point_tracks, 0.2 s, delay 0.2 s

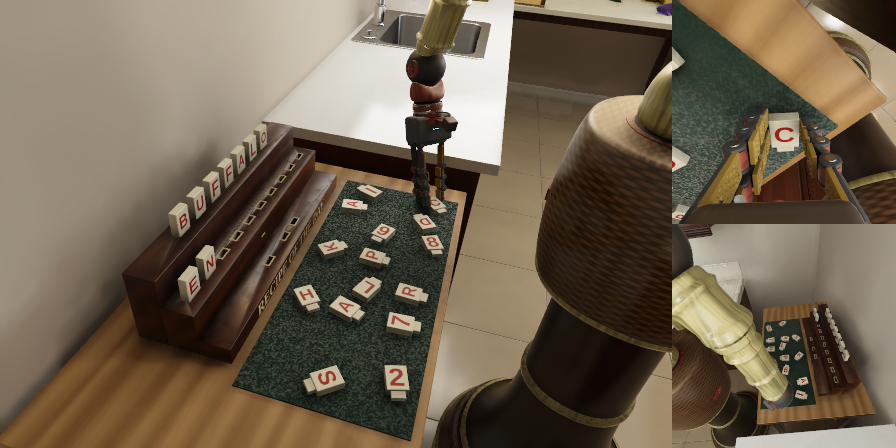R 217 -68 1138, 10 94 32, 90 -23 38, 33. Camera 645, 5 -80 -60
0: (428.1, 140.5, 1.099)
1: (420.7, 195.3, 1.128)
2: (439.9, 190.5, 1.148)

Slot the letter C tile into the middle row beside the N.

0: (428.1, 128.9, 1.065)
1: (420.7, 184.8, 1.101)
2: (436.5, 180.3, 1.120)
